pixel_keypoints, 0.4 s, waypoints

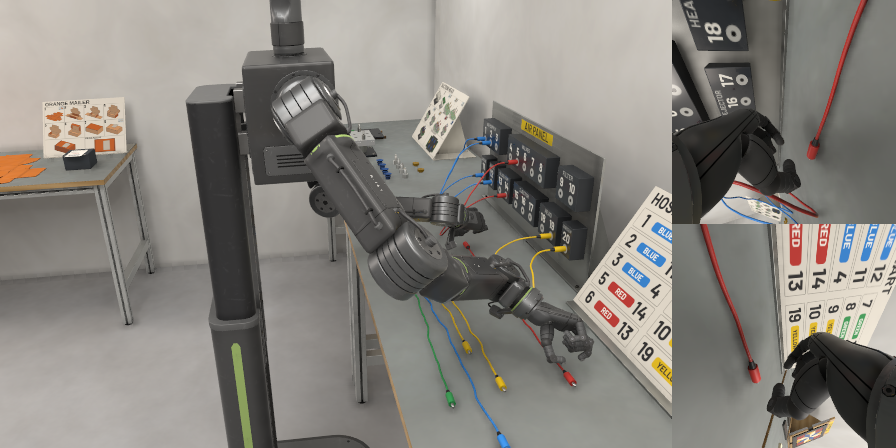R 427 250 1034, 17 90 -41, 99 -16 6, 13, tips 14 21 90, 14 57 91, 5 36 62, -9 34 55, -18 33 50. L 362 26 1584, -1 34 94, -99 15 -7, 13, tips 14 -21 91, 14 -57 92, 6 -36 62, -8 -34 55, -18 -33 50. Base. Camera 687, -5 -92 -38

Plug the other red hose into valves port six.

R712638517723734517741731517i500500500m500500499r500500500l500500500 L639512511622535510636531510t500501500i500500500m500500500r500500500l500500500
